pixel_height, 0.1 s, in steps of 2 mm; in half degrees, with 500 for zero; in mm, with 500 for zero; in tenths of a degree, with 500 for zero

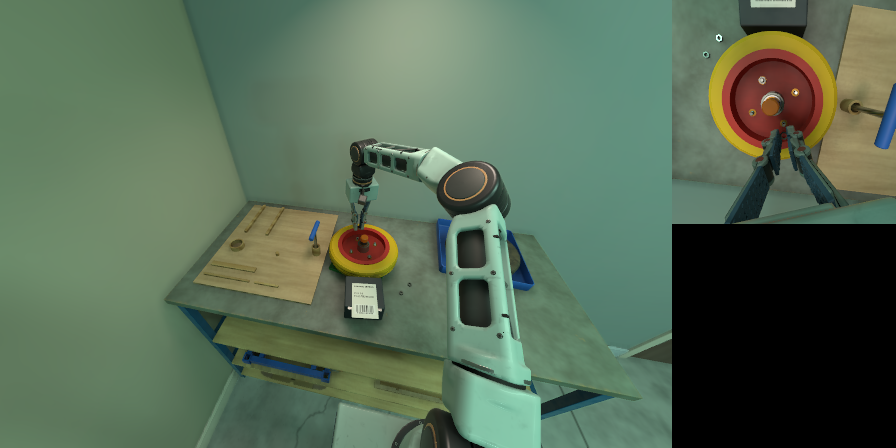R 84 547 630, 0 100 0, -98 0 -20, 12. Base. Camera 1593, 0 65 76, 100 0 0

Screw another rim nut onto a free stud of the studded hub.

R358224521500500500488 B500500500
